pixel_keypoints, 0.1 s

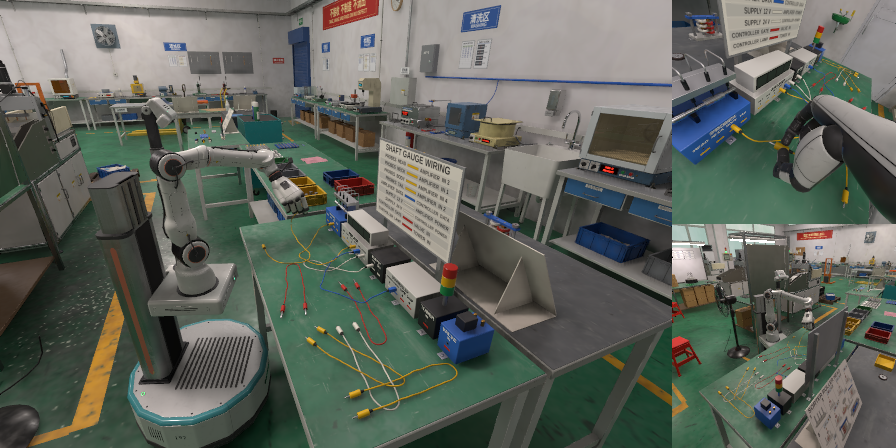R -159 -51 1567, 25 76 60, 59 37 -71, 0, tips 24 52 155, 26 79 157, 9 64 88, -15 61 79, -31 60 72. Base. Camera 1554, 0 -91 -42

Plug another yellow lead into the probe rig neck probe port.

R459456525465486524467487525t502513494i502488493m500500500r500500500l501500500
